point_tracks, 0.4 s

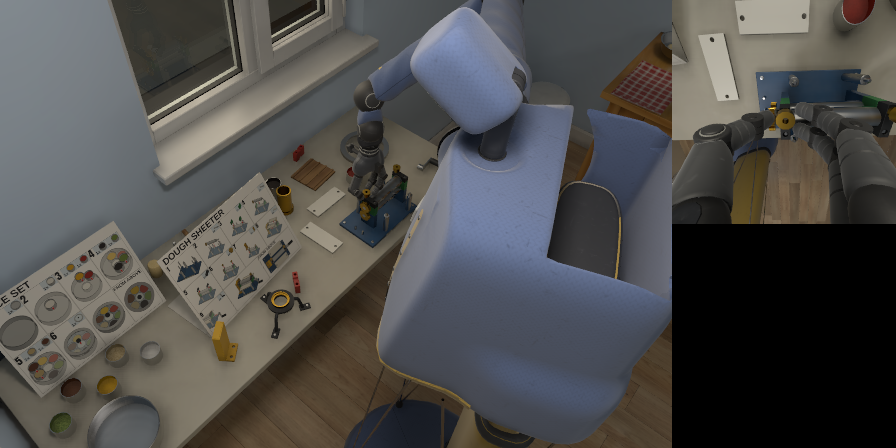R 97 -105 1867, -1 64 77, 74 -52 44, 26, tips 0 -25 177, 15 24 178, -15 24 178. Base. Camera 1523, 0 -64 -77
0: (367.1, 163.7, 1.775)
1: (360.0, 194.0, 1.857)
2: (370.2, 187.0, 1.877)
3: (0.000, -0.025, 0.177)
4: (0.015, 0.024, 0.178)
5: (-0.015, 0.024, 0.178)
base: (0.000, 0.000, 0.000)

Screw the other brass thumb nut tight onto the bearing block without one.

0: (367.5, 163.9, 1.775)
1: (365.3, 195.1, 1.855)
2: (366.0, 186.2, 1.879)
3: (0.000, -0.023, 0.177)
4: (0.015, 0.021, 0.179)
5: (-0.015, 0.022, 0.178)
